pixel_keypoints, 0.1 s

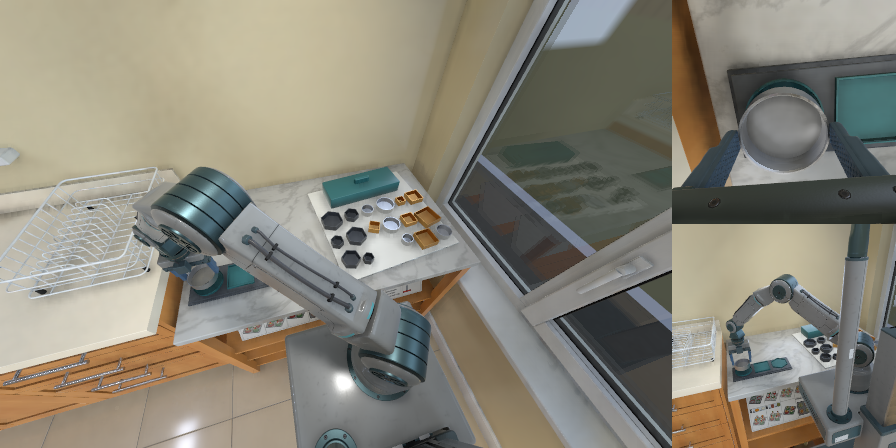R -434 155 714, 0 64 77, 96 -21 17, 85. Base. Head -15 51. Camera 734, 0 -64 -77

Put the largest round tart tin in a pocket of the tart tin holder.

R348546521351580520382569517 B500500500 E500500
